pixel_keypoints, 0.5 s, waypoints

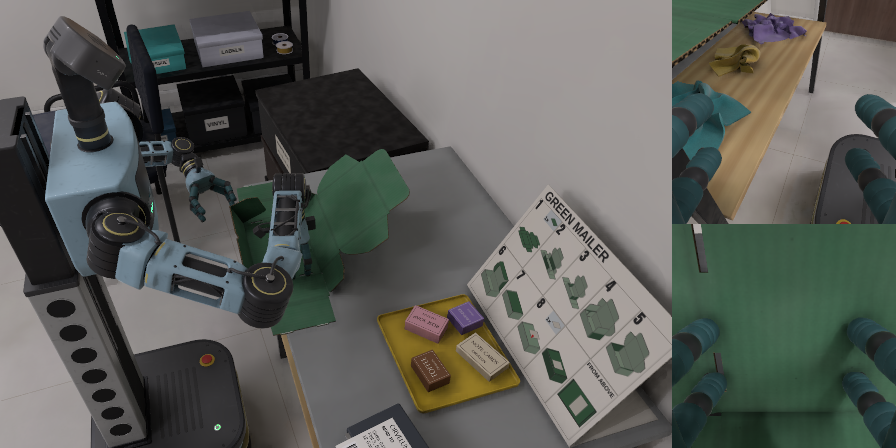R -98 87 1443, 1 74 67, -28 -64 72, 72, tips 19 -44 131, 19 44 131, -19 45 131, -19 -45 131. L -336 -47 1678, 55 75 -36, -81 40 -43, 80, tips 19 48 131, 19 -48 131, -19 -48 131, -19 48 132. Base. Camera 1815, -2 -75 -66

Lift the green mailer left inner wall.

R456500504463576501455535505t500500500i500501500r500499500 L367414486370471485405450487t500500500i500500500m500500500r500500500 B500500500
